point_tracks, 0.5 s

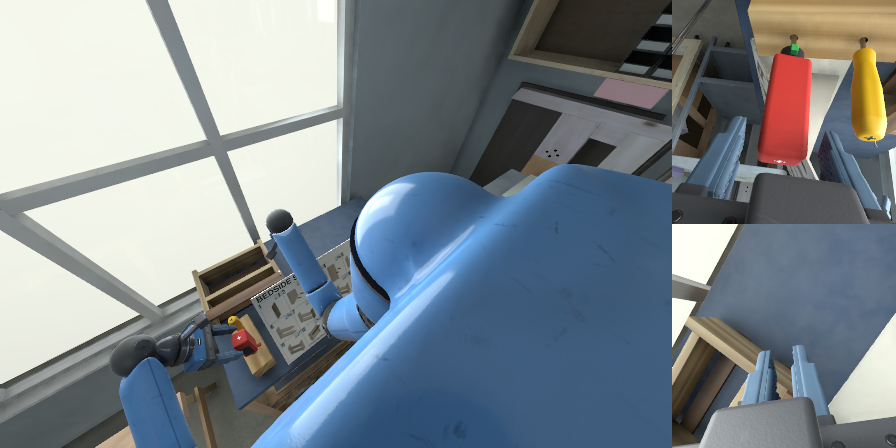R -179 64 860, -7 32 95, 97 24 -1, 17. L -291 336 636, 56 29 77, -48 -64 59, 66. Base. Head -55 47. Camera 1761, 0 -68 -73
0: (283.8, 230.9, 0.746)
1: (283.7, 238.6, 0.860)
2: (293.2, 240.9, 0.860)
10: (187.3, 347.1, 0.543)
11: (229.5, 327.5, 0.661)
12: (236.0, 356.5, 0.610)
base: (0.000, 0.000, 0.000)
head: (-0.964, 0.822)

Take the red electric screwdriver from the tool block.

0: (283.9, 230.8, 0.746)
1: (283.7, 238.6, 0.860)
2: (293.2, 240.9, 0.859)
10: (205.3, 345.4, 0.578)
11: (242.3, 327.0, 0.696)
12: (249.4, 354.4, 0.646)
head: (-0.962, 0.822)
